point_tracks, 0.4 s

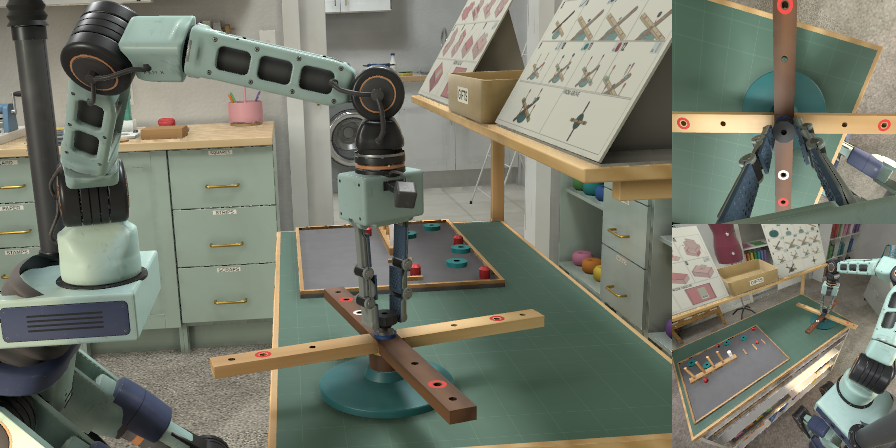R 63 110 1048, 4 97 23, -84 16 -53, 32. Base. Camera 1204, -4 -97 -22
0: (380.6, 218.0, 1.021)
1: (399.0, 302.9, 1.062)
2: (366.9, 311.4, 1.034)
base: (0.000, 0.000, 0.000)

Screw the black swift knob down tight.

0: (379.9, 217.9, 1.021)
1: (398.7, 306.9, 1.046)
2: (366.4, 307.2, 1.050)
